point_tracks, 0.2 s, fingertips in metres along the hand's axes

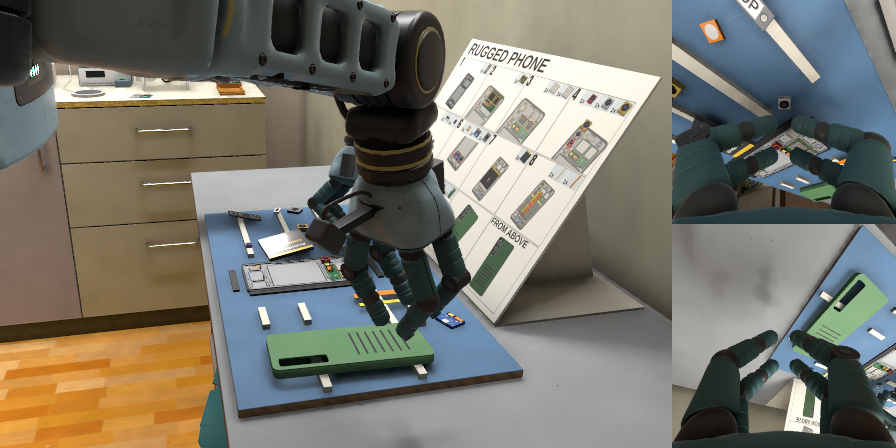R 62 74 554, 12 87 48, -70 -27 66, 12, tips 18 -14 131, 19 14 131, -19 14 131, -19 -14 131. L 20 22 907, -15 98 15, 86 20 -47, 11, tips 19 14 109, 19 -13 109, -19 -13 109, -19 14 109. Base. Camera 384, 2 -93 -36
0: (395.3, 184.5, 0.496)
1: (419.5, 313.1, 0.543)
2: (391.8, 300.0, 0.565)
3 thumb: (0.018, -0.014, 0.131)
4 index: (0.019, 0.014, 0.131)
5 middle: (-0.019, 0.014, 0.131)
6 ring: (-0.019, -0.014, 0.131)
10: (361.9, 155.8, 0.890)
11: (358.4, 240.6, 0.900)
12: (339.6, 236.0, 0.915)
13 thumb: (0.019, 0.014, 0.109)
14 index: (0.019, -0.013, 0.109)
15 middle: (-0.019, -0.013, 0.109)
16 ring: (-0.019, 0.014, 0.109)
base: (0.000, 0.000, 0.000)

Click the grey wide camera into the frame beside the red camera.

0: (395.5, 184.7, 0.496)
1: (419.6, 313.1, 0.544)
2: (392.1, 300.2, 0.564)
3 thumb: (0.018, -0.013, 0.132)
4 index: (0.019, 0.013, 0.131)
10: (361.5, 166.4, 0.896)
11: (358.1, 250.5, 0.906)
12: (339.5, 245.8, 0.921)
14 index: (0.019, -0.014, 0.109)
